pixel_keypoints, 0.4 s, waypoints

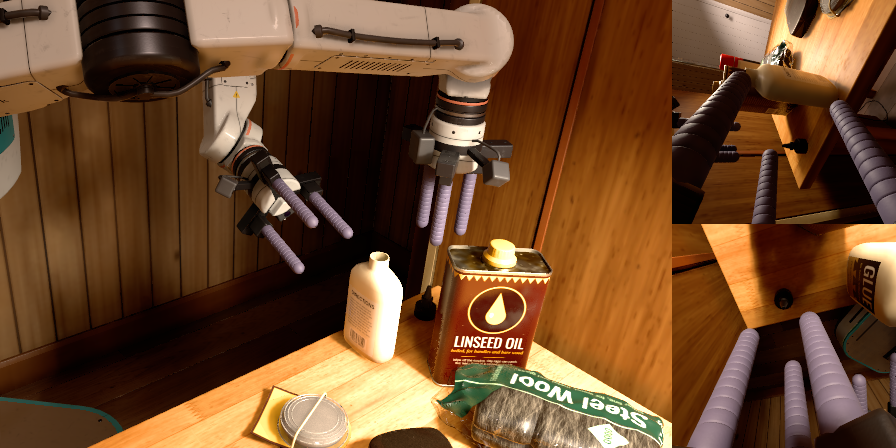R 141 5 917, -8 89 45, -28 42 -87, 44. L -25 21 922, 57 62 -53, -60 76 24, 81. Camera 552, 9 -89 -45

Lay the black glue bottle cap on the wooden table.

done
